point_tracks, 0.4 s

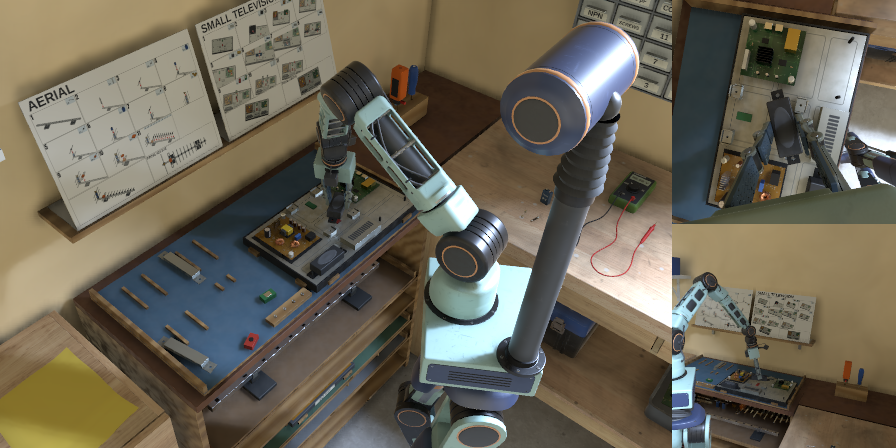R 5 -67 1833, 5 53 84, 97 18 -17, 39. Base. Camera 1299, 1 -74 -68
0: (334.6, 171.8, 1.732)
1: (326.3, 196.4, 1.838)
2: (347.3, 200.1, 1.829)
base: (0.000, 0.000, 0.000)

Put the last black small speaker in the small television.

0: (372.3, 166.0, 1.755)
1: (369.7, 188.8, 1.866)
2: (385.2, 195.3, 1.846)
